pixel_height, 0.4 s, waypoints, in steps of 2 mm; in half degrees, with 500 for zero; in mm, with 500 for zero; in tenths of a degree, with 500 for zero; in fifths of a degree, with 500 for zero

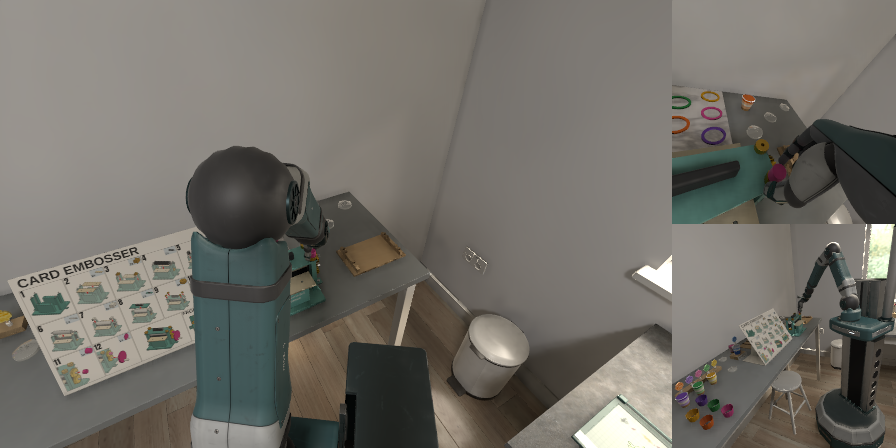R -67 618 626, -19 98 9, 38 -1 92, 17, tips 16 24 125, 15 70 126, 6 44 74. Base. Head -84 40. Camera 1643, 0 64 77, 100 0 0

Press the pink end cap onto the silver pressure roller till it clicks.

R312250512513529522499t500500500i500500500m500500500 B500500500
